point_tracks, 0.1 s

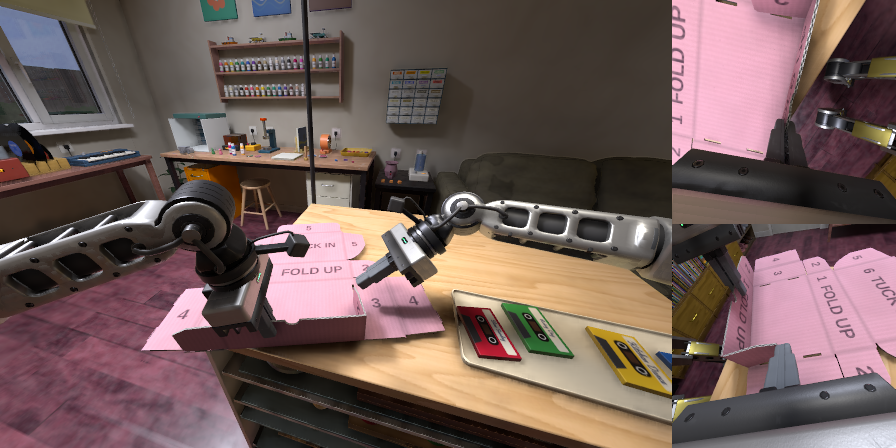R 53 108 425, -77 60 24, -9 -47 88, 0. L -105 161 351, 18 82 54, 6 54 -84, 2. Base. Camera 1168, 0 -88 -48
0: (416.9, 243.6, 0.397)
1: (363.9, 283.6, 0.416)
2: (361.8, 276.3, 0.434)
10: (235.5, 272.0, 0.286)
11: (266.3, 332.4, 0.342)
12: (269.0, 319.2, 0.360)
base: (0.000, 0.000, 0.000)

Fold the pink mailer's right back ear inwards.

0: (428.8, 230.7, 0.435)
1: (378.9, 267.3, 0.447)
2: (375.9, 261.2, 0.465)
10: (230.1, 270.0, 0.283)
11: (264.8, 330.3, 0.339)
12: (267.4, 318.2, 0.356)
